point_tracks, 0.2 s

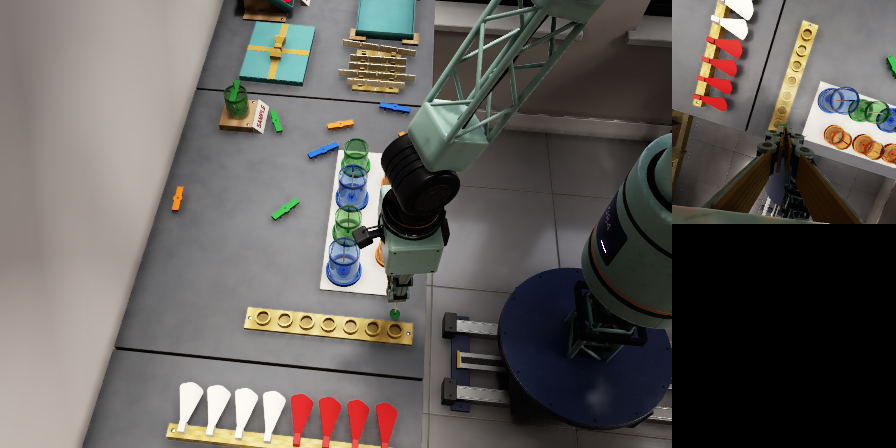R 109 119 1130, -1 55 83, -7 -83 55, 1. Base. Camera 1979, 0 -55 -84
0: (402.5, 255.4, 1.030)
1: (396.6, 295.0, 1.124)
2: (395.1, 284.5, 1.136)
base: (0.000, 0.000, 0.000)

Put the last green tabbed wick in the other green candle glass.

0: (396.4, 223.5, 1.034)
1: (391.3, 265.2, 1.128)
2: (390.0, 255.5, 1.139)
